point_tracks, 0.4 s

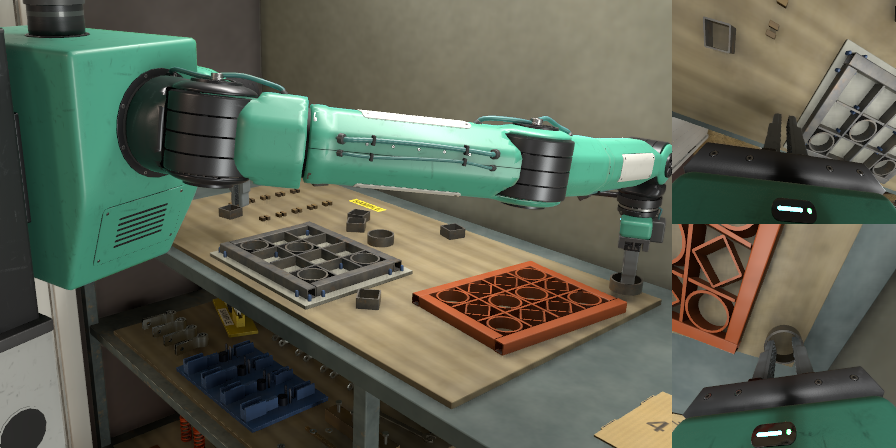R 497 95 1332, -1 95 32, 36 -30 89, 24. L -191 -49 1559, 0 94 33, 81 20 -55, 9. Base. Camera 1422, 1 -94 -33
0: (636.4, 211.7, 1.293)
1: (626.3, 283.4, 1.312)
2: (626.9, 274.0, 1.351)
10: (236.9, 139.4, 1.518)
11: (244.6, 199.5, 1.551)
12: (233.8, 196.9, 1.567)
base: (0.000, 0.000, 0.000)

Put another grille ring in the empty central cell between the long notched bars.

0: (638.7, 195.2, 1.283)
1: (628.4, 268.0, 1.301)
2: (629.0, 258.4, 1.343)
10: (226.4, 123.7, 1.601)
11: (233.9, 181.1, 1.633)
12: (223.6, 178.7, 1.649)
